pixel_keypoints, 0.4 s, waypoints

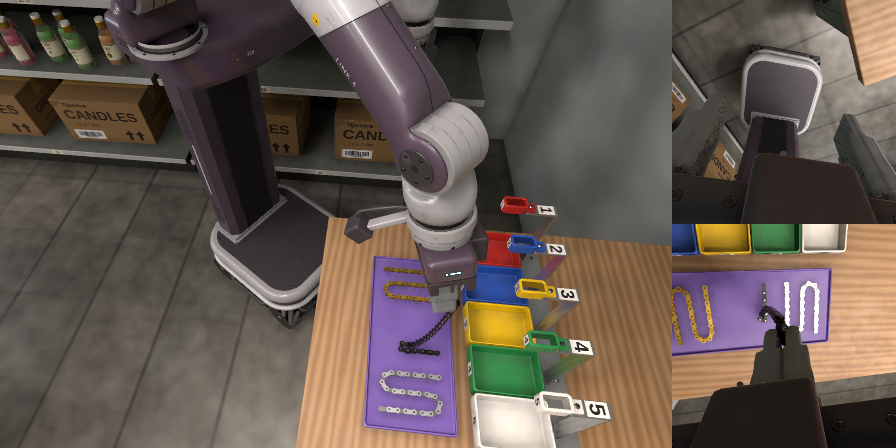R 134 94 504, 19 72 67, 5 67 -74, 5. L 113 -224 724, 0 58 81, -64 62 -45, 94. Camera 1450, 0 -59 -81

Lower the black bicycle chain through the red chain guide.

R630337206644505217658520209 L571219500543338500578292500
